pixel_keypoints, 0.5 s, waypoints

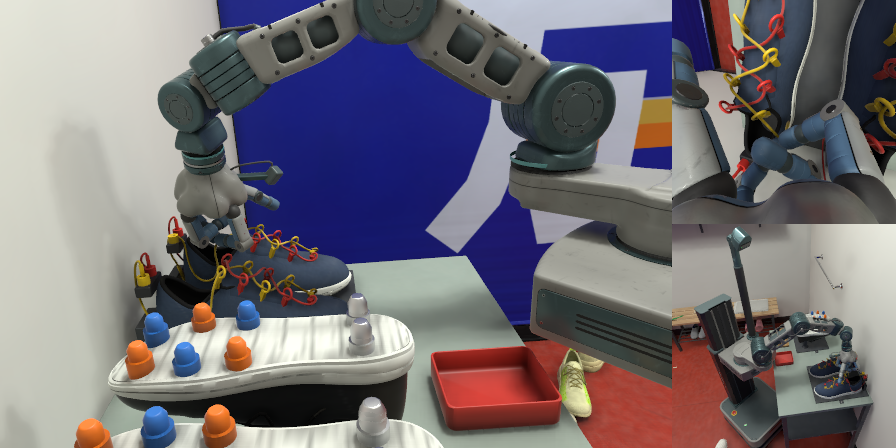R -189 41 845, 0 79 61, -61 48 -63, 84, tips 0 -127 135, 5 0 128, 0 -24 98, -10 0 130. Base. Camera 433, -7 -94 -34

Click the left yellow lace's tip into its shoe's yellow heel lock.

R370440496402514491355557495t500500500i496500496m500500500r503500498 B500500500
